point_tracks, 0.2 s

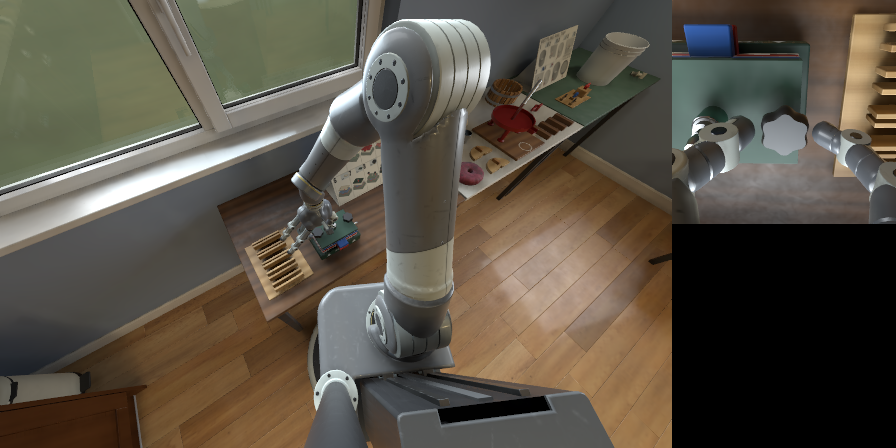R -67 27 840, 0 51 86, -87 42 -25, 47, tips 0 -37 176, 30 122 159, 0 34 178, -30 125 157. Base. Camera 1605, 0 -51 -86
0: (314.5, 212.6, 0.737)
1: (324.9, 226.4, 0.849)
2: (308.9, 234.1, 0.832)
3: (0.000, -0.037, 0.176)
4: (0.030, 0.122, 0.159)
5: (0.000, 0.034, 0.178)
6: (-0.030, 0.125, 0.157)
base: (0.000, 0.000, 0.000)

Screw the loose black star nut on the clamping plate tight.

0: (314.5, 212.6, 0.737)
1: (322.3, 223.8, 0.855)
2: (311.5, 236.8, 0.826)
4: (0.030, 0.126, 0.155)
